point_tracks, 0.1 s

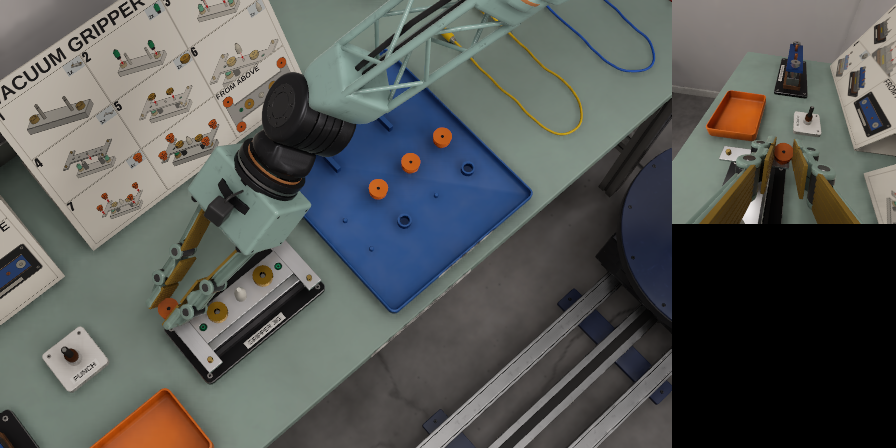R -221 106 1235, -56 69 45, -65 -71 27, 26. Base. Camera 1301, 0 -36 -93
0: (215.6, 241.0, 1.181)
1: (181.2, 314.5, 1.229)
2: (160.5, 289.7, 1.241)
base: (0.000, 0.000, 0.000)

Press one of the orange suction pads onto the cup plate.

0: (216.7, 244.0, 1.191)
1: (176.6, 309.7, 1.243)
2: (167.7, 298.9, 1.248)
